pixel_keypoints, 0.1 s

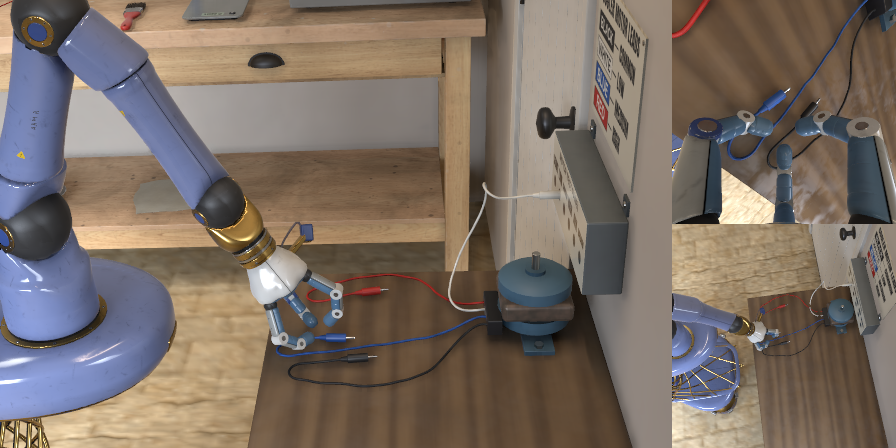R -25 156 1457, 55 75 37, 32 22 -92, 28, tips 0 -22 132, 19 11 133, -19 12 132. Base. Camera 885, -6 -87 -49

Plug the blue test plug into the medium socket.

R443570515484650515494665515t500500500i500501500m499500500 B500500500
